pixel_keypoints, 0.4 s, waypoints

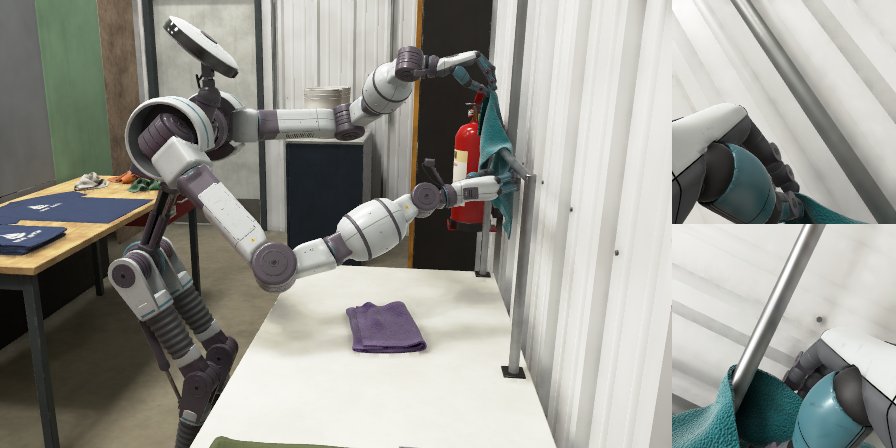R 469 -141 1708, 67 -35 66, 74 18 -65, 50, tips 21 23 153, 30 93 155, 6 93 154. L 458 -409 1793, 73 68 9, -67 69 28, 0, tips 26 -44 155, 31 -65 155, 6 -59 151. Base. Camera 1502, 0 -97 -26

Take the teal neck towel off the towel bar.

R642433498651412500676417496t500500500i500499500m500499500 L623252500649297500654290500t500461483i498523489m501504498 B500500500
